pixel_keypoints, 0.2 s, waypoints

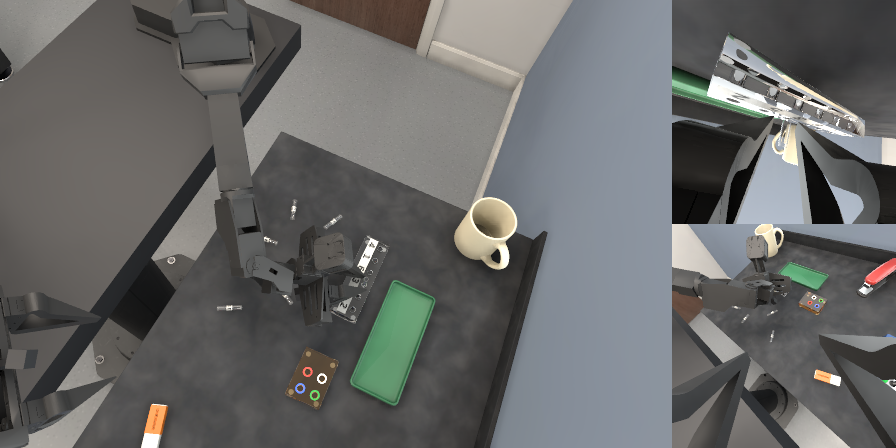R -254 134 476, 57 6 82, 42 84 -35, 66. L 40 96 748, 80 19 57, -8 -90 42, 22. Camera 1544, 8 -44 -89

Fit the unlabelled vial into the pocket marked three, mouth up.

R127725500249633500268747500 L457566482518555489522608478
